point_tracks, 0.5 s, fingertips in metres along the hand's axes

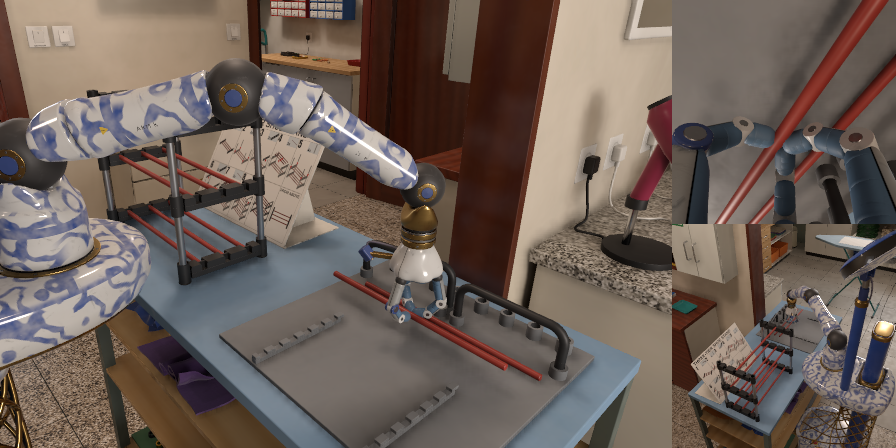R 138 168 941, -1 92 40, 74 -26 62, 5, tips 0 -17 132, 5 4 132, -5 4 132. Base. Camera 1366, 2 -92 -40
0: (415.6, 256.5, 0.894)
1: (406.5, 317.8, 0.933)
2: (415.2, 312.8, 0.949)
3 thumb: (0.000, -0.017, 0.132)
4 index: (0.005, 0.004, 0.132)
5 middle: (-0.005, 0.004, 0.132)
base: (0.000, 0.000, 0.000)

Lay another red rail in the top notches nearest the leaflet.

0: (409.6, 215.9, 0.886)
1: (401.0, 279.3, 0.926)
2: (409.2, 275.2, 0.940)
3 thumb: (0.000, -0.002, 0.123)
4 index: (-0.011, -0.006, 0.115)
5 middle: (0.011, -0.007, 0.115)
